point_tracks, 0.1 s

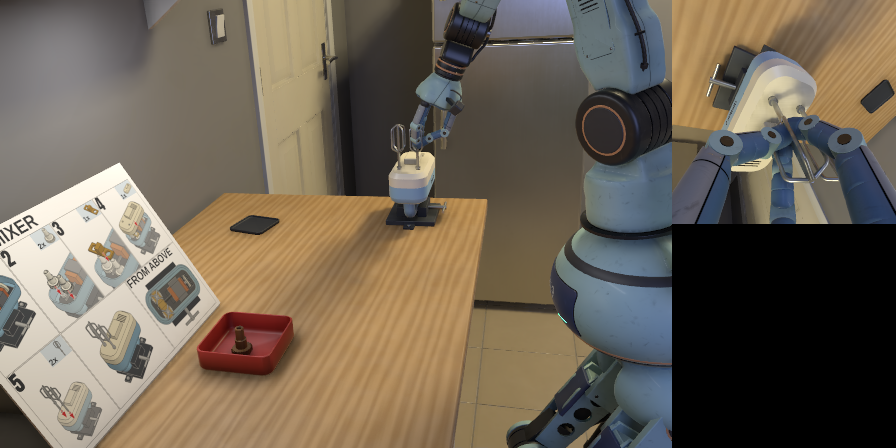R 180 -174 1361, -29 84 46, -91 -39 12, 0, tips 0 0 142, 8 3 146, -8 3 145. Base. Camera 550, -7 -93 -37
0: (440.9, 88.1, 1.305)
1: (424.4, 142.7, 1.359)
2: (415.6, 139.2, 1.362)
3: (0.000, 0.000, 0.142)
4: (0.008, 0.003, 0.146)
5: (-0.008, 0.003, 0.145)
base: (0.000, 0.000, 0.000)

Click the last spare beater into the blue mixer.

0: (440.2, 86.9, 1.304)
1: (423.7, 141.5, 1.358)
2: (414.9, 138.0, 1.361)
3: (0.000, -0.002, 0.143)
4: (0.000, 0.000, 0.142)
5: (-0.001, 0.000, 0.142)
